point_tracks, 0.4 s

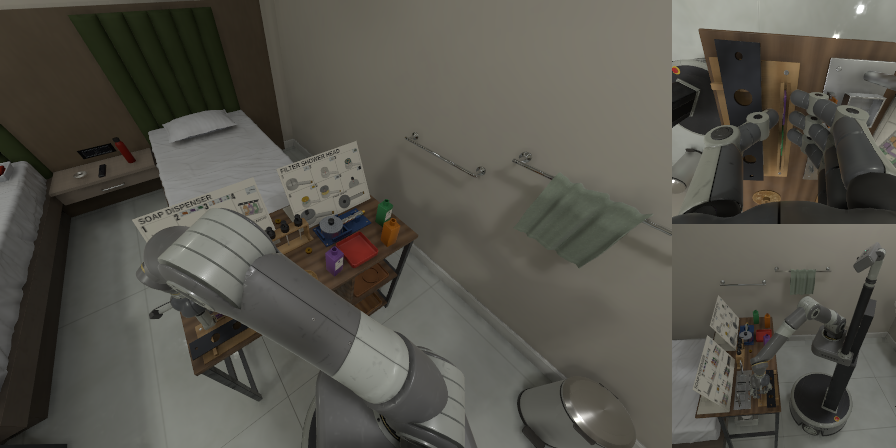R -413 295 767, 0 67 74, -57 -61 55, 13, tips 0 -19 176, 30 17 178, 0 17 178, -30 17 178. Base. Camera 823, 0 -68 -74
0: (192.6, 296.9, 0.678)
1: (210.4, 317.2, 0.758)
2: (207.6, 308.9, 0.776)
3: (0.000, -0.019, 0.176)
4: (0.030, 0.017, 0.178)
5: (0.000, 0.017, 0.178)
6: (-0.030, 0.017, 0.178)
base: (0.000, 0.000, 0.000)

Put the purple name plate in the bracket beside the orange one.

0: (195.3, 299.3, 0.690)
1: (212.5, 319.0, 0.770)
2: (209.8, 310.9, 0.788)
3: (0.000, -0.020, 0.176)
4: (0.030, 0.016, 0.178)
